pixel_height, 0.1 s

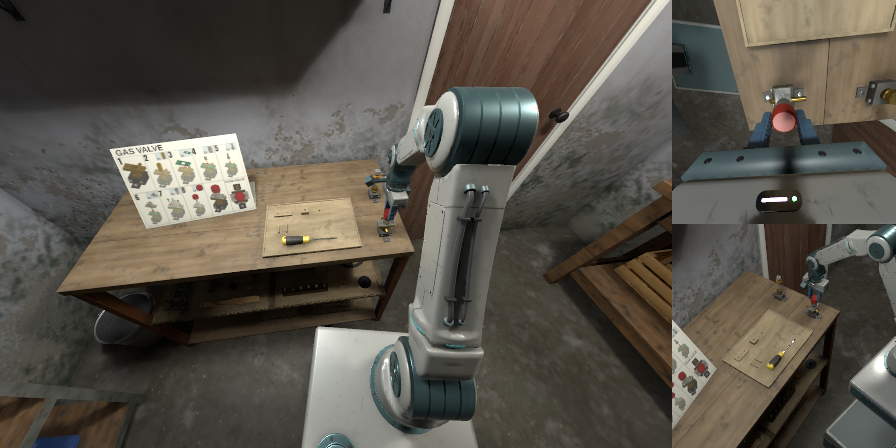R 188 577 539, 0 100 1, -12 -1 99, 34. Camera 692, 0 77 64, 100 0 0

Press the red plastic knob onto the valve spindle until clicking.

R388213104499500500490
